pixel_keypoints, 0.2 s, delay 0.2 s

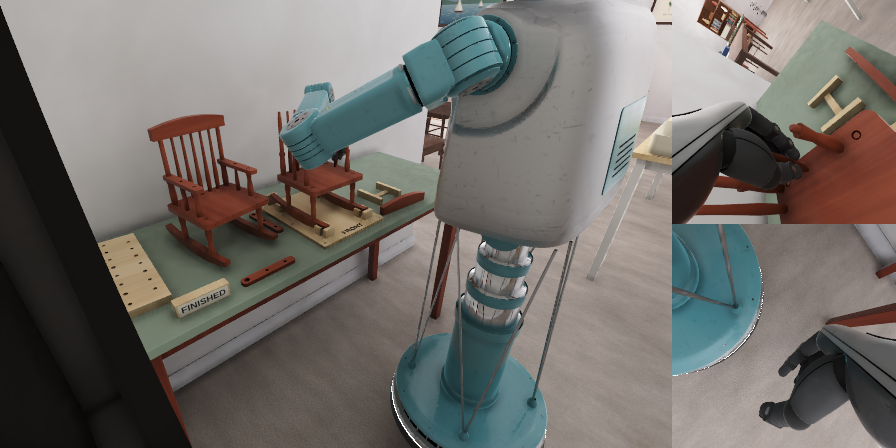R 612 227 1238, 49 87 -2, -56 34 76, 24, tips 15 19 124, 16 74 126, 6 43 74. L 1 -215 1118, -16 78 60, -60 41 -69, 3, tips 15 -37 125, 24 -55 126, 7 -56 126. Base. Camera 1260, 0 -87 -49

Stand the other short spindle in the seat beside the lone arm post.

R658551500682594497668598503t500500501i500500500m500500501 L502339511497398506500396501t501490497i499505498m499504497 B500500500
